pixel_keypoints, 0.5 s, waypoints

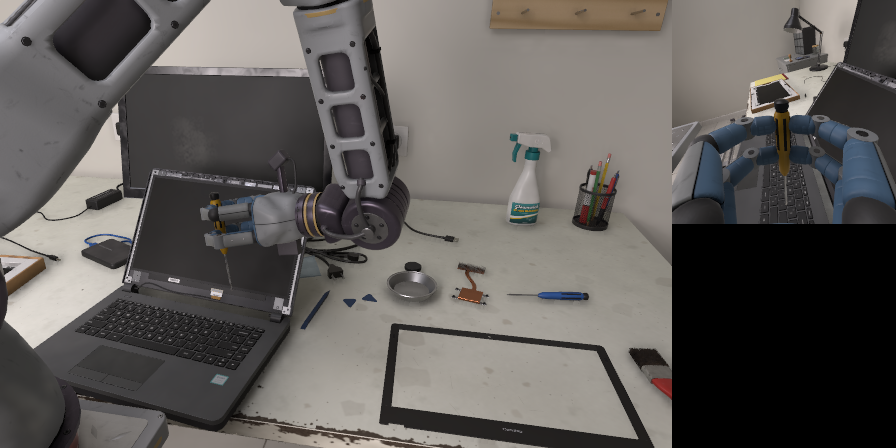R -179 -3 718, -92 5 39, 37 -21 90, 10, tips 18 -14 129, 18 12 129, -18 12 130, -18 -12 130. Base. Camera 499, 1 -91 -41

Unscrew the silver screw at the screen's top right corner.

R465462497395433514403422494t500507496i500490495m500488494r500514492
